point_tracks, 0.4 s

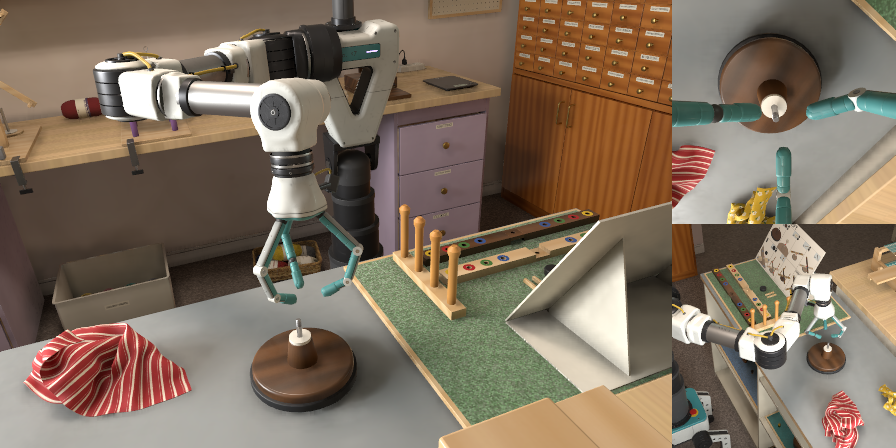R -43 122 785, 8 95 30, 37 25 -89, 46, tips 0 -29 171, 26 15 172, -25 14 171. Base. Camera 588, -6 -89 -46
0: (298.3, 228.6, 0.749)
1: (299.5, 296.0, 0.814)
2: (313.5, 313.2, 0.756)
3: (0.000, -0.029, 0.171)
4: (0.026, 0.015, 0.172)
5: (-0.025, 0.014, 0.171)
base: (0.000, 0.000, 0.000)

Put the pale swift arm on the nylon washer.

0: (345.4, 177.7, 0.815)
1: (348.1, 254.3, 0.867)
2: (374.8, 251.9, 0.757)
3: (0.000, -0.056, 0.200)
4: (0.048, 0.028, 0.199)
5: (-0.048, 0.028, 0.199)
